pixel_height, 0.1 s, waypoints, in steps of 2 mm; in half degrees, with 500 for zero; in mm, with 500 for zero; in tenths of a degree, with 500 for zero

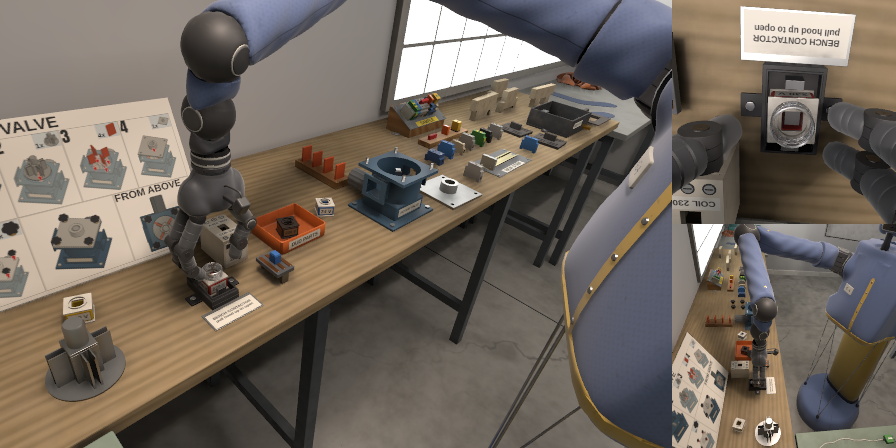R -164 496 633, -1 100 0, -71 -1 -71, 59, tips 0 -41 177, 15 40 178, -15 40 178. Base. Camera 1424, 5 54 84, 99 -10 0

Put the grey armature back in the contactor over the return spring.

R258240470500500500506t500497500i500504500m500504500 B500500500
